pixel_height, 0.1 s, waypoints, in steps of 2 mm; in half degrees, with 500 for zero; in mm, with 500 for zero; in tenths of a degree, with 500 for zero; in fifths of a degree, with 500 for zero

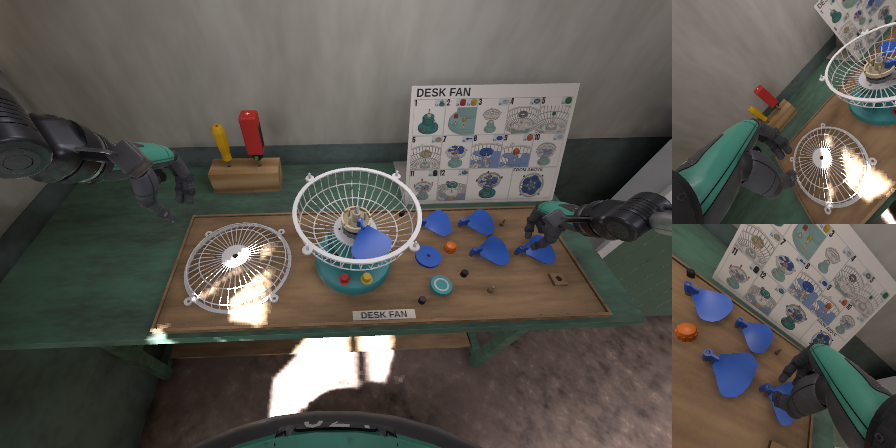R 445 532 401, 1 100 0, 1 0 100, 6, tips 15 32 124, 16 62 126, 7 44 74, -10 40 66, -22 39 60. L -253 337 322, 0 100 0, -22 0 -98, 23, tips 15 -28 124, 24 -66 125, 7 -65 126, -10 -40 66, -21 -39 60. Base. Head 0 49. Camera 1427, 0 77 64, 100 0 0

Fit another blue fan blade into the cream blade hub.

R529241443500501500501t500501500i500498500m500499500r500499499l501500500 L175204545500499500499t500500500m500500500r500499500l500500499 B500500500 E501497
